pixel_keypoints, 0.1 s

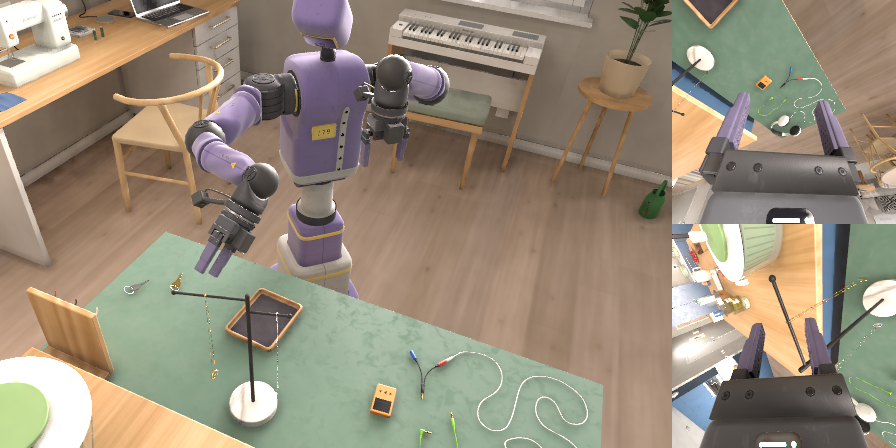R -223 77 962, -50 86 -6, 25 21 94, 41. L 94 -135 1103, -6 77 63, 92 -19 33, 68. Camera 1819, 6 -77 -63

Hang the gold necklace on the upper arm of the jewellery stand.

R412443523367522511389535535 L552317500
